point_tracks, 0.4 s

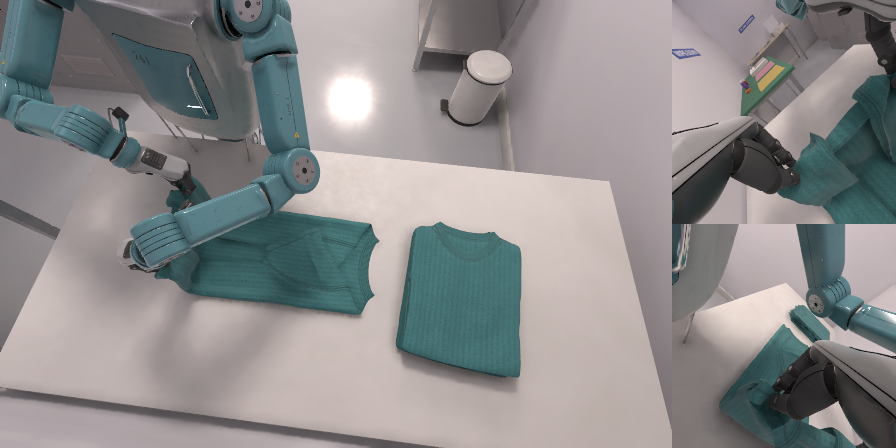R -356 -90 770, -2 39 92, 98 16 -5, 0, tips 14 33 125, 21 47 125, 2 47 125. L -381 83 695, -1 40 92, 100 7 -1, 0, tips 16 -34 125, 22 -50 126, 2 -48 126. Base. Camera 860, 1 -40 -92
0: (161.0, 155.3, 0.659)
1: (181.1, 184.3, 0.770)
2: (189.2, 185.6, 0.769)
3: (0.014, 0.033, 0.125)
4: (0.021, 0.047, 0.125)
5: (0.002, 0.047, 0.125)
10: (125.1, 242.0, 0.586)
11: (162.2, 261.8, 0.695)
12: (152.8, 261.2, 0.696)
13: (0.016, -0.034, 0.125)
14: (0.022, -0.050, 0.126)
15: (0.002, -0.048, 0.126)
base: (0.000, 0.000, 0.000)

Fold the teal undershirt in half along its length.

0: (173.0, 145.0, 0.621)
1: (192.7, 177.1, 0.732)
2: (201.2, 178.5, 0.731)
3: (0.018, 0.066, 0.111)
4: (0.018, 0.028, 0.115)
5: (0.005, 0.038, 0.120)
10: (137.0, 237.4, 0.546)
11: (174.4, 259.0, 0.656)
12: (164.6, 258.3, 0.657)
13: (0.019, -0.069, 0.110)
14: (0.018, -0.028, 0.115)
15: (0.005, -0.039, 0.120)
